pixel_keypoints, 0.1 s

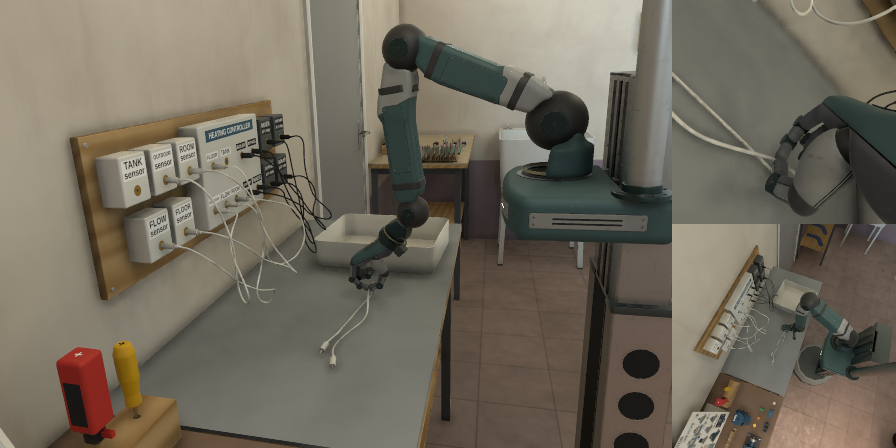R 78 164 1323, 7 94 34, -93 -6 35, 0, tips 18 35 107, 20 49 108, 7 44 65. Base. Camera 566, -5 -96 -28

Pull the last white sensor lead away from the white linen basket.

R528530500537599498524597502t500477518i495527518m499499506 B500500500
